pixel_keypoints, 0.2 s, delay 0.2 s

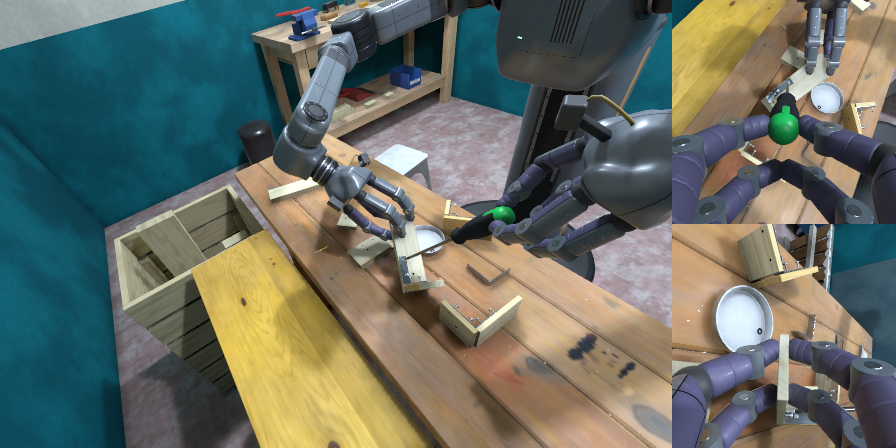R 136 2 646, 82 56 9, 32 -32 -89, 1, tips 22 -10 175, 22 10 175, -22 8 175, -22 -13 175. L 234 0 396, -29 40 87, 45 -74 49, 19, tips 22 18 175, 22 -20 175, -22 -8 175, -22 4 175. Camera 1304, -17 -71 -68

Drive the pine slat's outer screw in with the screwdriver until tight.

R518451495563501490566497499t500523488i501461474m501472484r500540475 L776432513679497499672513517t500476489i504536482m500535478r500464477
